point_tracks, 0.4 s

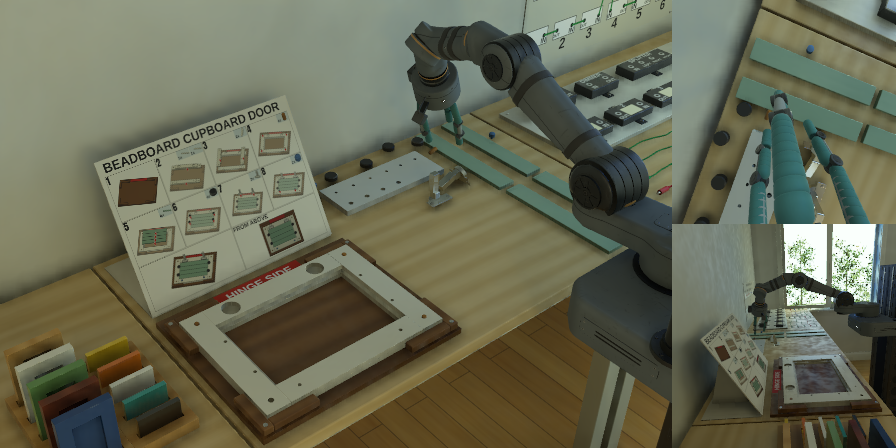R 252 -213 2118, 22 52 83, 94 -33 -4, 66. Base. Camera 1906, 0 -82 -58
0: (437.8, 97.4, 2.019)
1: (426.7, 136.6, 2.120)
2: (462.3, 124.0, 2.116)
base: (0.000, 0.000, 0.000)

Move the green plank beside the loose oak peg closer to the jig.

0: (458.5, 92.8, 2.026)
1: (439.7, 141.9, 2.102)
2: (479.3, 125.6, 2.124)
